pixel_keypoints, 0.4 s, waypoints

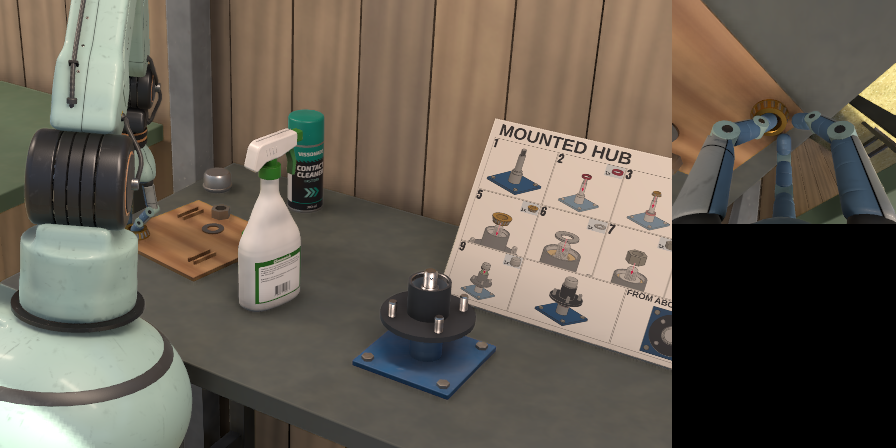R -356 -1 1904, -11 88 46, -92 -27 30, 21, tips 0 -18 147, 16 10 146, -16 9 147. Base. Camera 856, 2 -90 -43

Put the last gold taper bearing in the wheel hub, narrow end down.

R293404500300503501283495500t500505500i496497500m504498500
